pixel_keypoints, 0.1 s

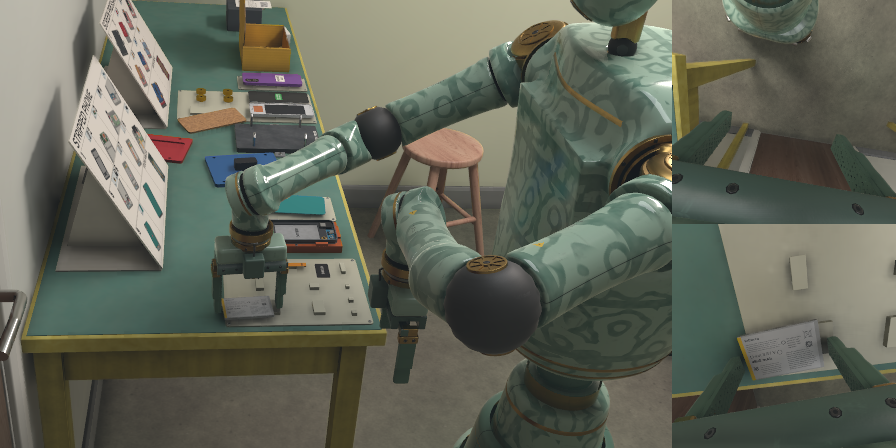R -147 130 1397, -9 86 51, 97 -5 24, 92. L 82 173 1179, -9 86 50, 11 51 -85, 110. Base. Camera 859, 9 -86 -51

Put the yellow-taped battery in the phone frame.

R415526501379619501445612501 L568576500 B500500500
